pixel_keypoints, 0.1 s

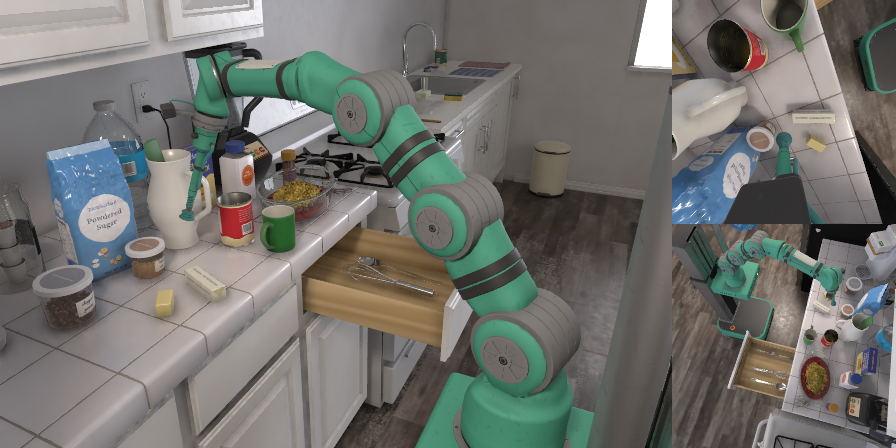R -319 -14 1179, -30 88 37, 71 46 -52, 40. Camera 1553, -2 -91 -42

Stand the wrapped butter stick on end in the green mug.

R355428497345499502360515498
